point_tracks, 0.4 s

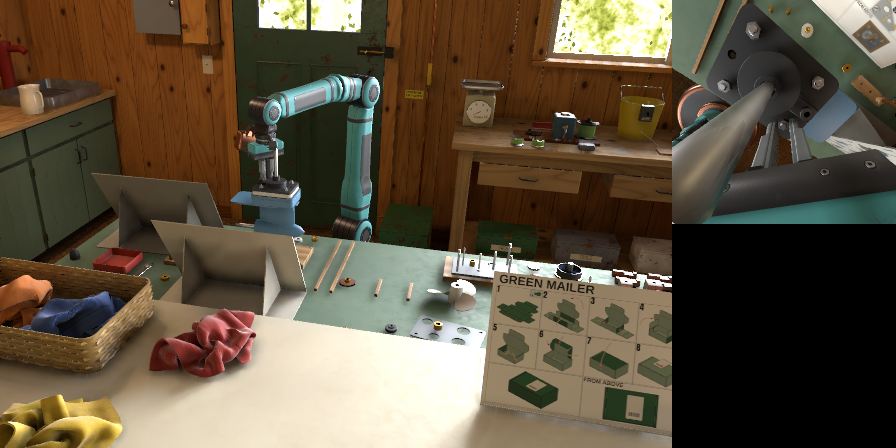R -233 -160 2000, -1 91 41, -81 24 -54, 17. Base. Camera 967, 2 -91 -41
0: (264.5, 141.2, 1.950)
1: (270.5, 174.6, 2.010)
2: (261.1, 176.7, 1.990)
base: (0.000, 0.000, 0.000)

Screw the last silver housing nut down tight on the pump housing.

0: (264.1, 141.6, 1.947)
1: (266.1, 174.2, 2.013)
2: (264.3, 178.0, 1.980)
